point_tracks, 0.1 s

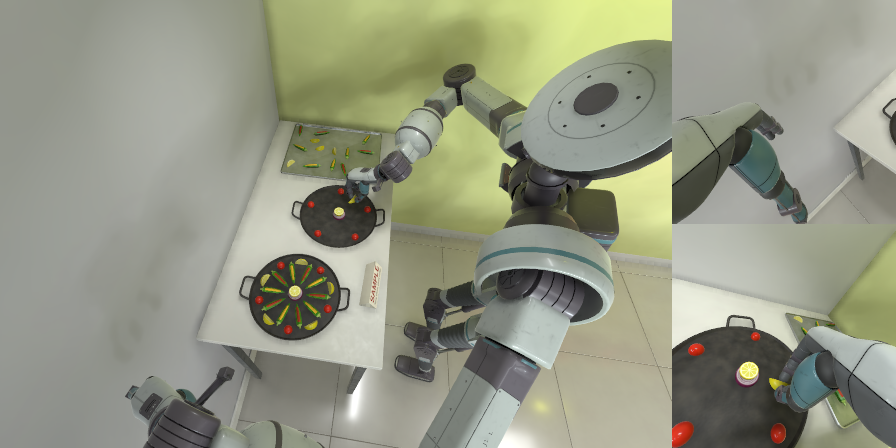R 74 -109 1277, -13 62 77, -75 -57 34, 0, tips 22 44 153, 24 73 154, 9 54 84. L -325 376 669, -3 57 82, 93 33 -19, 119, tips 21 13 152, 30 -130 154, 6 -130 154. Base. Camera 1925, 3 -57 -82
0: (359.2, 173.2, 1.184)
1: (355.5, 197.0, 1.273)
2: (351.7, 194.2, 1.280)
3: (0.022, 0.044, 0.153)
4: (0.024, 0.073, 0.154)
5: (0.009, 0.054, 0.084)
10: (154.4, 396.2, 0.571)
11: (207.5, 418.0, 0.656)
12: (151.9, 389.2, 0.683)
13: (0.021, 0.013, 0.152)
14: (0.030, -0.130, 0.154)
15: (0.006, -0.130, 0.154)
base: (0.000, 0.000, 0.000)

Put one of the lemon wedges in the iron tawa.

0: (367.5, 182.9, 1.161)
1: (363.7, 206.7, 1.250)
2: (359.4, 204.2, 1.256)
3: (0.022, 0.045, 0.152)
4: (0.024, 0.071, 0.154)
5: (0.008, 0.055, 0.084)
10: (154.5, 396.2, 0.571)
11: (207.7, 418.0, 0.657)
12: (152.1, 389.3, 0.683)
